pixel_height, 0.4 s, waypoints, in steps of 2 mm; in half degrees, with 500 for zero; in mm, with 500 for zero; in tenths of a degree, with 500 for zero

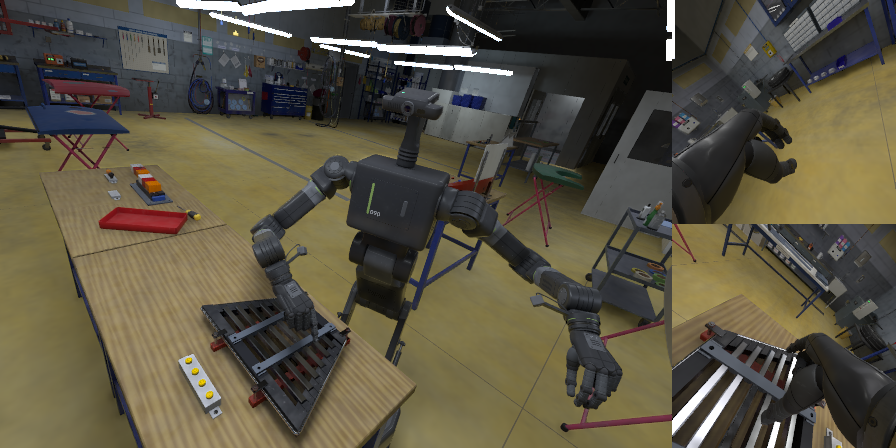R -1 621 638, 11 99 -6, 74 -12 -66, 70, tips 15 -11 123, 15 104 124, 6 43 75, -10 40 66, -22 39 59. L 616 545 453, -8 93 -36, 19 37 91, 23, tips 16 -28 125, 24 -65 126, 6 -65 125, -10 -40 66, -22 -39 60. Base. Camera 1587, 7 43 90, 99 -15 0

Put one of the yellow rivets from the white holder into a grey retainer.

R290327483494518495472t500520492i500481492m500500499r500500499l501500500 L576395521500500500499t500501500i500500500m500500500l500500500 B500500500
